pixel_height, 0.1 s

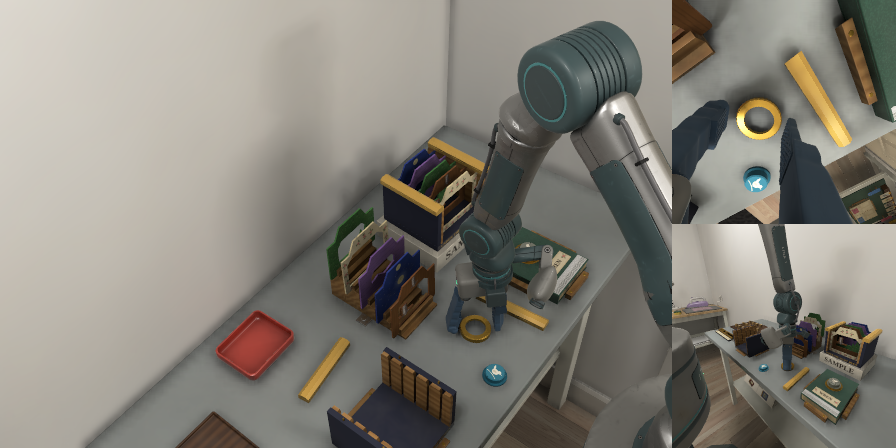R 202 1133 831, 9 100 0, 100 -9 2, 65. Base. Camera 1159, -5 72 69, 100 8 0

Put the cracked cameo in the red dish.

R495306063500504500500 B500500500
